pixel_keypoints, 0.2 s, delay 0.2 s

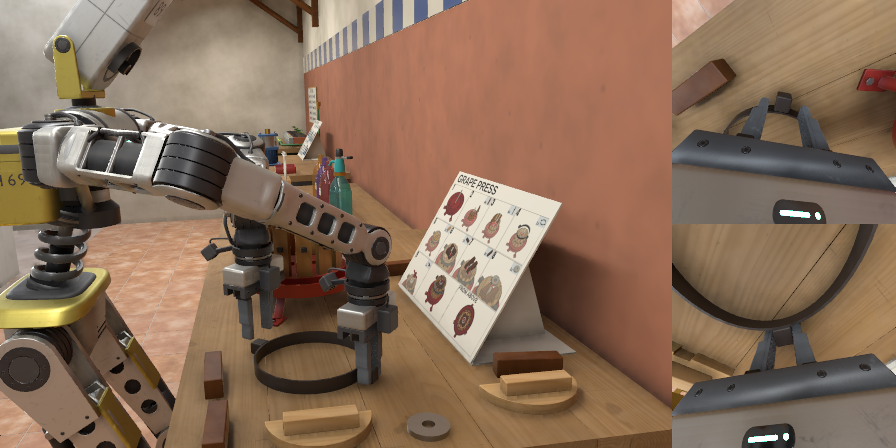R 53 234 913, 4 98 21, 51 -20 83, 24. L -139 182 1019, 3 97 22, 52 -20 83, 42. Base. Camera 445, -3 -98 -22

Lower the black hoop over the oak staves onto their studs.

R530611500527725505536712496 L418559502433646502411665502 B500500500
